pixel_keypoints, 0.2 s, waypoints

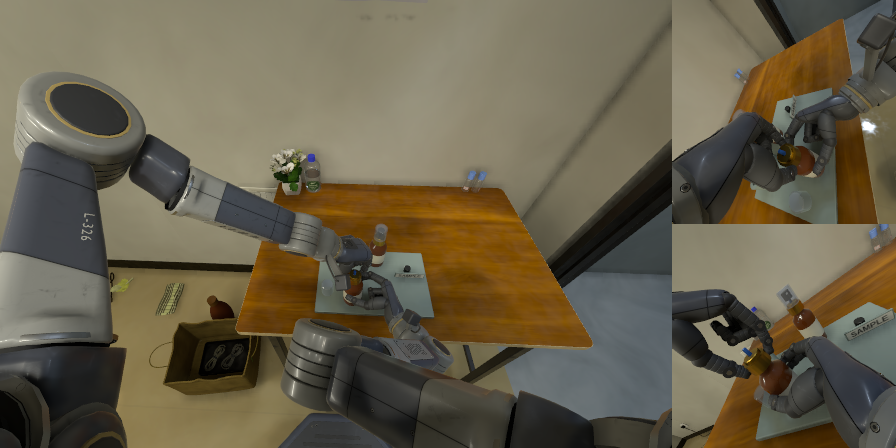R 50 167 689, -89 -10 44, 39 -68 62, 43, tips 15 17 125, 24 75 125, 6 75 125, -10 43 56, -22 42 51. L 45 126 649, 0 67 74, -87 37 -33, 17, tips 15 -24 124, 15 -68 125, 7 -45 63, -10 -43 56, -22 -42 51. Base. Camera 692, 0 -67 -74

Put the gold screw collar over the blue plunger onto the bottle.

R563608501515604507521582494t501524495i499489498m500489497r500500501l501500500 L521531502514577506521573498t502482496i503518495m500500501r499500500l501501501
